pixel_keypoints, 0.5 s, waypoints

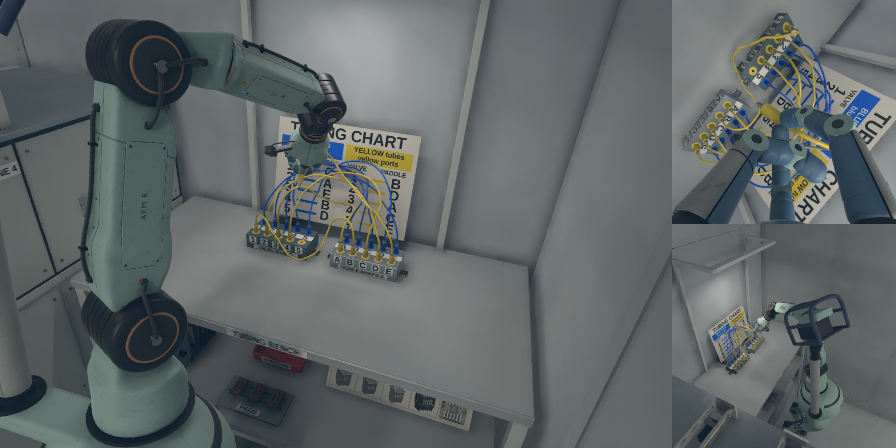R -82 -126 1052, -23 43 88, 12 -88 46, 14, tips 0 28 101, 8 0 142, -10 1 143. Base. Camera 712, 4 -87 -49

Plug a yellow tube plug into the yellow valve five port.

R465474622461494626462482615t500500500i486498492m513499493 B500500500
